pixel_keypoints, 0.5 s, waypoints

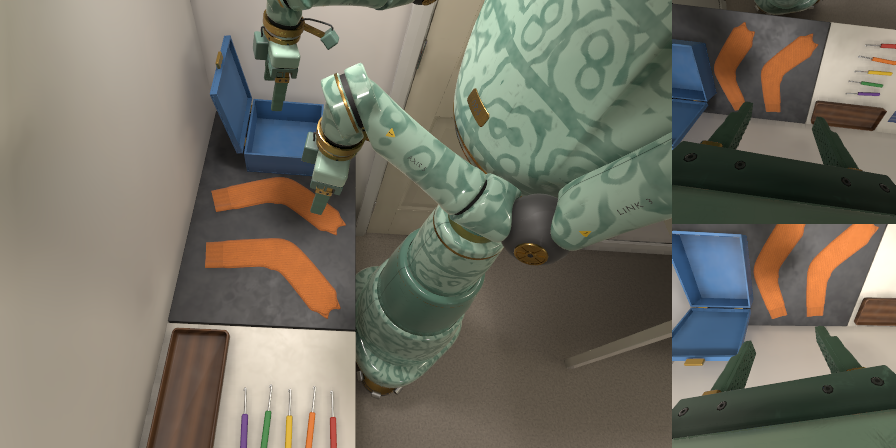R -123 -265 810, -25 52 82, 24 85 -47, 75. L -24 -63 703, -21 44 87, -16 87 -48, 75. Base. Camera 1007, 8 -49 -87

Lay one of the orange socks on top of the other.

R407187463388257445393292461 L522288550488368558507334534 B500500500
